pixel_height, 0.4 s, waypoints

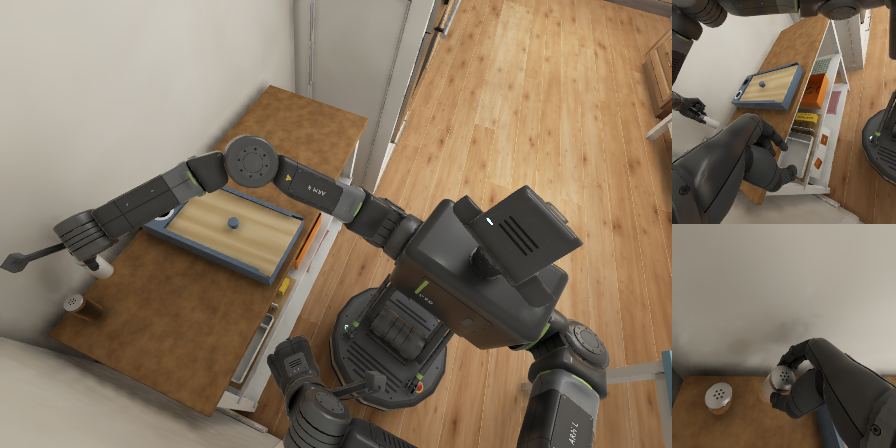R -494 692 308, -17 97 -15, -67 0 75, 32, tips 15 23 124, 24 70 125, 6 69 125, -10 42 56, -22 41 51. L -6 681 93, 1 100 1, 40 0 -92, 13, tips 15 -27 124, 15 -67 126, 7 -44 75, -10 -40 66, -22 -39 59. Base. Camera 834, 8 85 53, 100 -9 0

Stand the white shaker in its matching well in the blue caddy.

R118222151501500500485t503524493i498487497m500490496r500501499l500501499 L301362154500500501499i500501499m500500500r500499499l501500500 B500500500
